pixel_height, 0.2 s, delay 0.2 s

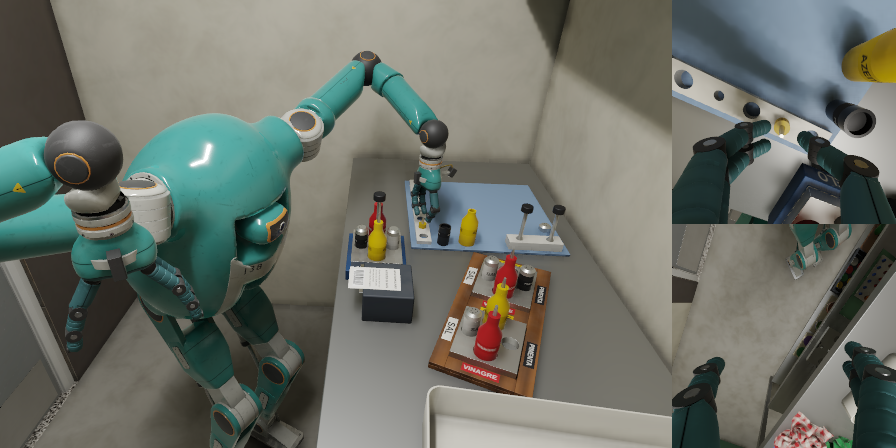R -261 421 437, 0 100 0, 89 0 46, 126, tips 0 -75 146, 12 74 147, -12 74 147. L 250 642 1096, 1 100 1, 32 0 -95, 28, tips 0 23 145, 12 -22 147, -12 -22 146. Base. Camera 707, 0 53 85, 100 0 0

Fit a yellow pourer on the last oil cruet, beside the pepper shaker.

R136321286 L423219045500500500501t500500500i500500500m500500500 B500500500
